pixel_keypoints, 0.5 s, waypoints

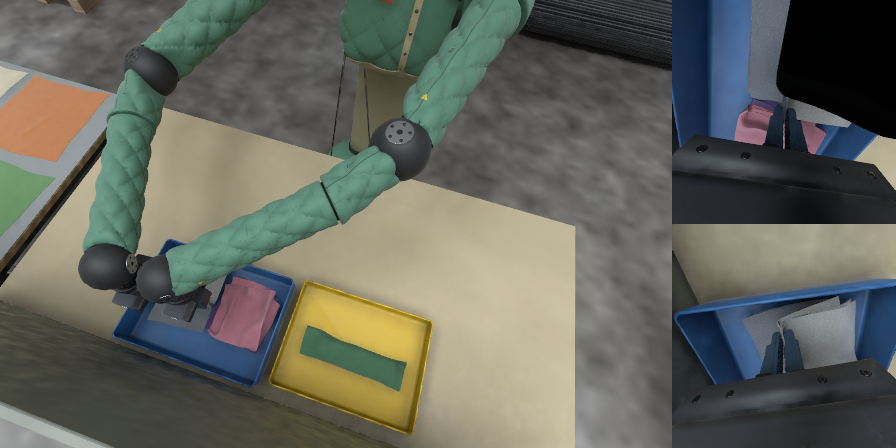R -438 170 760, -6 44 90, 21 -87 44, 5. L -328 193 754, -5 44 90, 22 -87 44, 5. Base. Camera 847, 4 -39 -92

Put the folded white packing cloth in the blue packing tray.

R299585505321614500326595505 L347601504368615500365624504 B500500500
